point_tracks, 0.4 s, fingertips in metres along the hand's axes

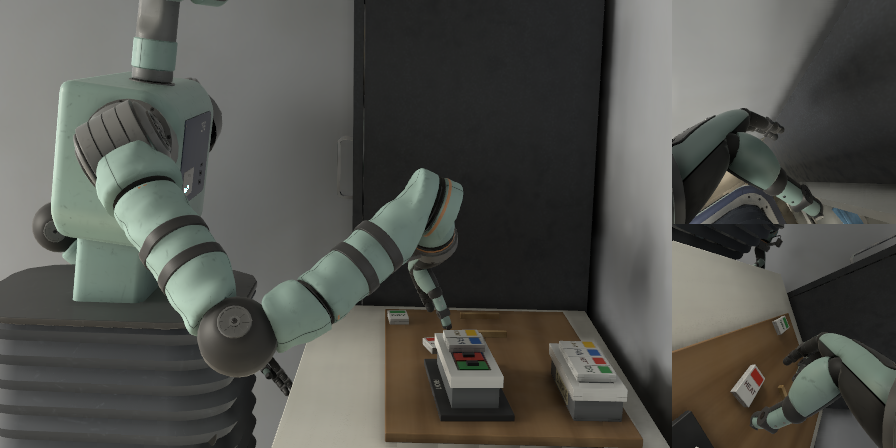R 139 122 1317, 31 92 25, -19 -20 96, 45, tips 13 -1 105, 12 79 106, 6 36 62. L -105 288 1751, 59 63 -51, -34 -38 -86, 81, tips 13 10 103, 18 -89 104, 3 -89 105. Base. Camera 1301, 0 -98 -20
0: (410.7, 232.1, 1.287)
1: (443.2, 318.8, 1.285)
2: (429.3, 305.0, 1.348)
3 thumb: (0.013, -0.001, 0.105)
4 index: (0.012, 0.079, 0.106)
5 middle: (0.006, 0.036, 0.062)
10: (242.3, 335.0, 1.812)
11: (266.7, 373.4, 1.708)
12: (288.0, 386.6, 1.794)
13 thumb: (0.013, 0.010, 0.103)
14 index: (0.018, -0.089, 0.104)
15 middle: (0.003, -0.089, 0.105)
base: (0.000, 0.000, 0.000)

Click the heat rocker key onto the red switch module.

0: (410.7, 242.0, 1.289)
1: (442.3, 327.7, 1.292)
2: (429.6, 315.0, 1.348)
3 thumb: (0.013, 0.004, 0.105)
4 index: (0.012, 0.075, 0.106)
5 middle: (0.006, 0.037, 0.061)
10: (242.2, 335.0, 1.812)
11: (266.6, 373.4, 1.708)
12: (288.0, 386.5, 1.794)
